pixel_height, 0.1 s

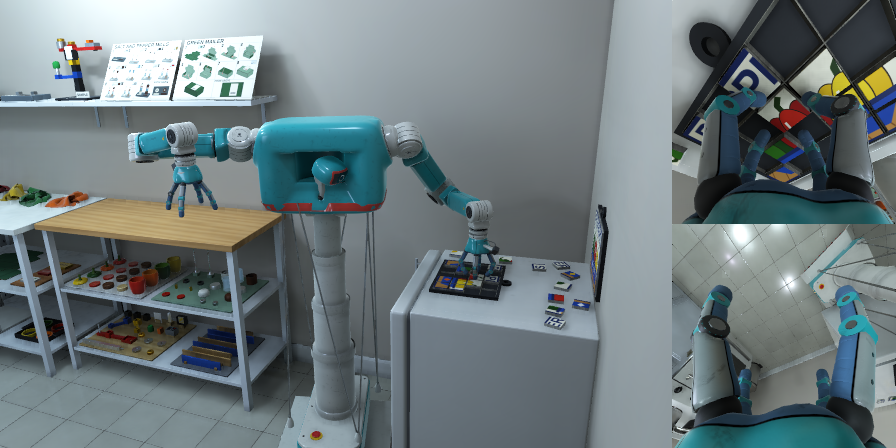R -450 422 1507, 0 100 0, 99 0 -14, 126, tips 0 -73 123, 72 0 123, 0 72 123, -72 0 123. L 443 725 1626, 0 100 -1, -37 -1 -93, 54, tips 0 34 123, 34 0 123, 0 -33 123, -33 0 123. Base. Camera 756, -1 31 95, 100 4 0

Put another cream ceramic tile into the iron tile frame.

R191205334i500500500r500500500 L480270038500500500502t500500500i501500500m500499500r499500500 B500500500
